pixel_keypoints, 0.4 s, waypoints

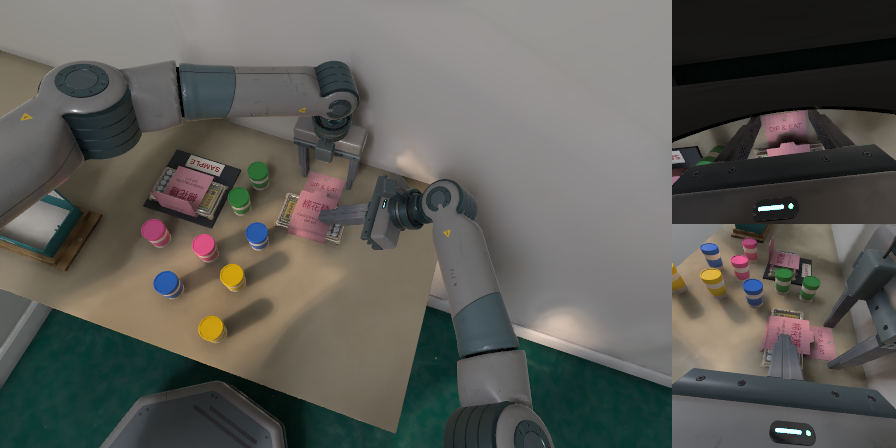R -18 -14 810, -76 6 64, 28 -87 41, 0. L -18 -103 878, -6 42 91, 96 28 -7, 88. Base. Camera 1566, 6 -42 -91

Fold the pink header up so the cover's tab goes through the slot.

R538484503488498503492482505 L493379502512438502468419502 B500500500
